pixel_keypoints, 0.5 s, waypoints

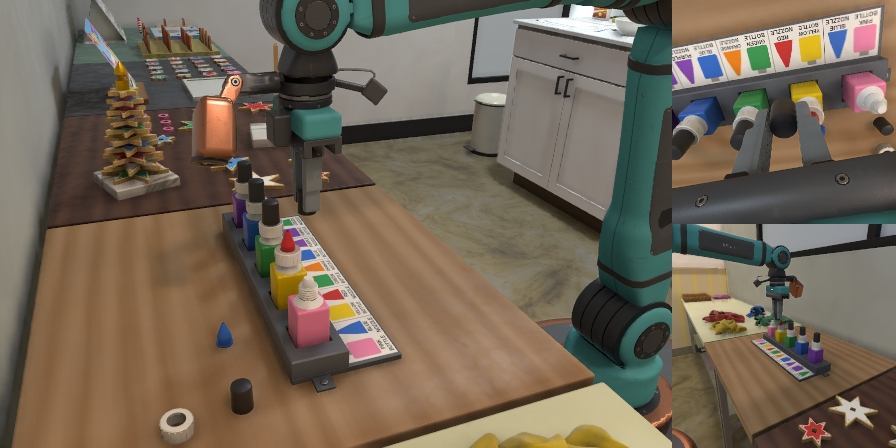R -37 -34 728, -1 89 45, 40 42 -81, 23. Base. Camera 454, 2 -90 -44

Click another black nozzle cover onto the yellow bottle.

R448332452443470447459483465
